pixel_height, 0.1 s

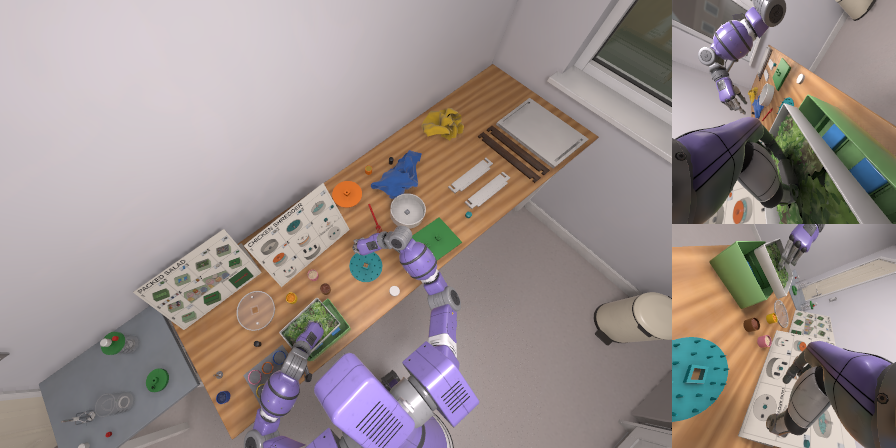R -7 1285 457, -27 81 52, -89 0 -46, 32, tips 16 14 124, 15 79 126, 6 44 74, -10 40 66. L -219 1318 124, -34 87 37, -74 0 -67, 21, tips 15 -22 124, 15 -71 125, 6 -45 63, -10 -43 56. Base. Camera 1471, -8 92 39, 100 9 0

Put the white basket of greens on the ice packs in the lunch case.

R361243187t500500500i500500500m500500500r500500500 L316327150500508500484t502478494i503521494m500501501r500501501 B500500500
